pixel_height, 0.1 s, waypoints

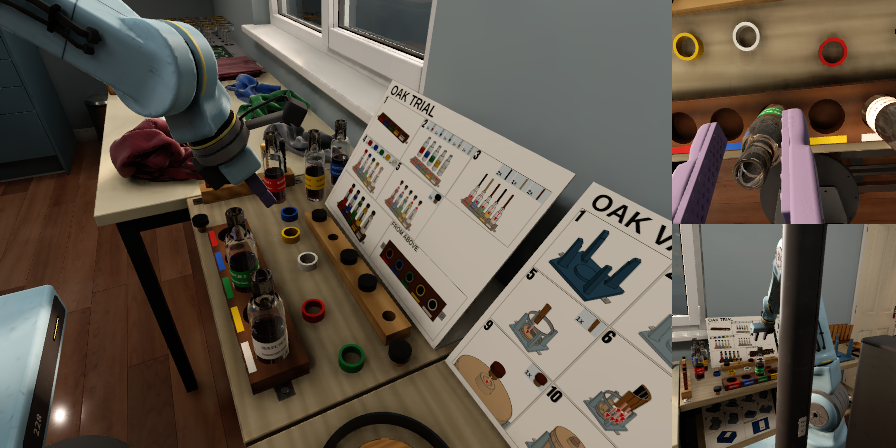R -92 269 424, 39 89 22, 49 0 -87, 36. Base. Camera 477, 1 60 80, 100 -1 0

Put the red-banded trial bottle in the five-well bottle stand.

R268161207500499500500 B500500500
